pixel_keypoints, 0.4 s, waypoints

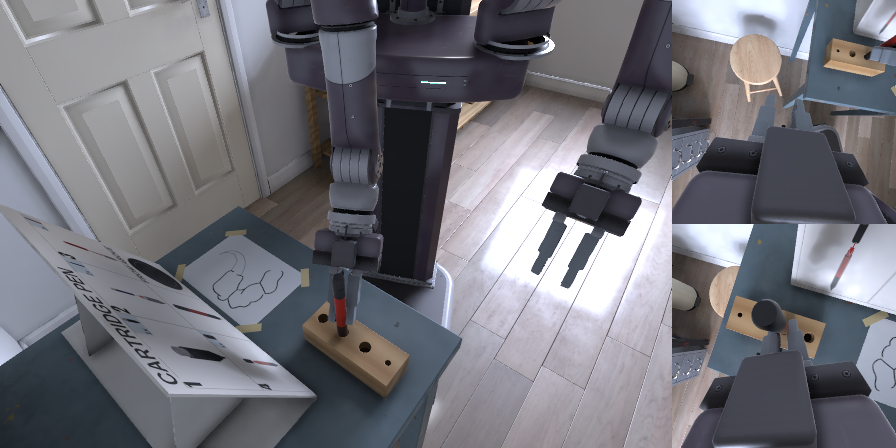R 10 134 607, -9 99 9, -98 -11 19, 15. L 288 63 535, -37 91 18, -76 -41 50, 26. Base. Camera 584, -5 -74 -67

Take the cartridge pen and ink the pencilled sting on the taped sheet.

R511480455512606457492602456 L759444500 B500500500
